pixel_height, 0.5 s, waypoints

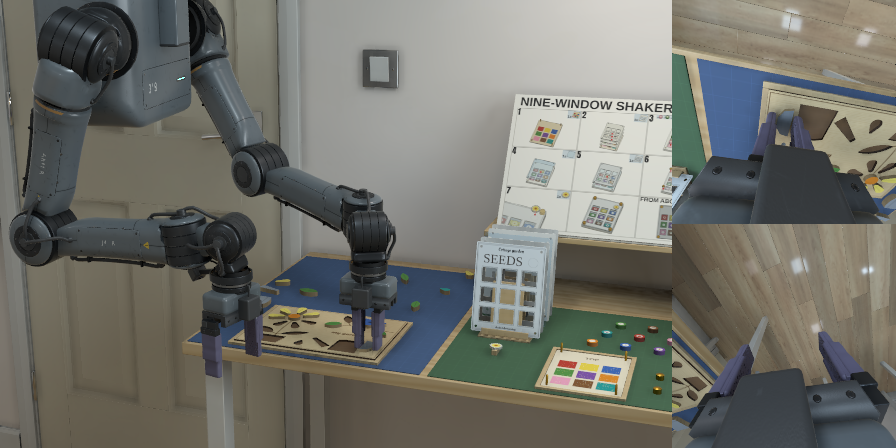R -172 656 1580, 0 100 0, -55 0 -84, 94. L 56 696 1757, 0 100 0, -93 0 36, 24. Base. Camera 720, 0 26 97, 100 0 0

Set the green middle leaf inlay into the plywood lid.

R233357065 L375321047500500500507
